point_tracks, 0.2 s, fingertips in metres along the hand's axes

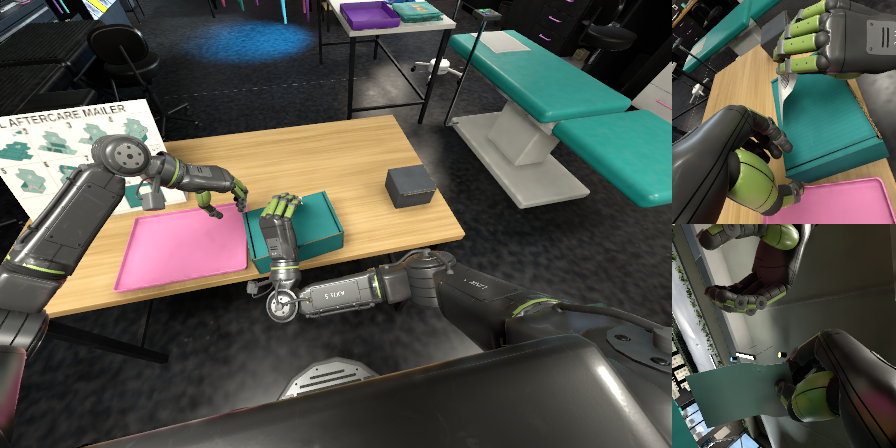R -112 -46 592, 26 -73 63, -44 -67 -60, 0, tips 17 52 118, 20 59 125, 4 58 125, -12 54 122, -27 56 109. L -252 -33 597, 0 57 82, -86 41 -29, 33, tips 15 -23 124, 21 -71 125, 4 -71 125, -13 -72 122, -27 -74 109. Base. Head -11 54. Camera 1430, 0 -58 -81
0: (265.0, 243.2, 0.516)
1: (289.4, 206.2, 0.598)
2: (284.6, 200.1, 0.586)
3 thumb: (0.017, 0.052, 0.118)
4 index: (0.020, 0.059, 0.125)
5 middle: (0.004, 0.058, 0.125)
6 ring: (-0.012, 0.054, 0.122)
7 little: (-0.027, 0.056, 0.109)
10: (207.0, 171.4, 0.498)
11: (217.0, 213.6, 0.589)
12: (239.2, 204.6, 0.604)
13 thumb: (0.015, -0.023, 0.124)
14 index: (0.021, -0.071, 0.125)
15 middle: (0.004, -0.071, 0.125)
16 ring: (-0.013, -0.072, 0.122)
17 little: (-0.027, -0.074, 0.109)
base: (0.000, 0.000, 0.000)
head: (-0.197, 0.948)

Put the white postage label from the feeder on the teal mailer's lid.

0: (264.6, 244.7, 0.519)
1: (289.1, 207.7, 0.601)
2: (284.3, 201.6, 0.589)
3 thumb: (0.020, 0.074, 0.105)
4 index: (0.020, 0.034, 0.112)
5 middle: (0.005, 0.047, 0.120)
10: (206.7, 171.4, 0.499)
11: (216.7, 213.6, 0.589)
12: (239.0, 204.6, 0.605)
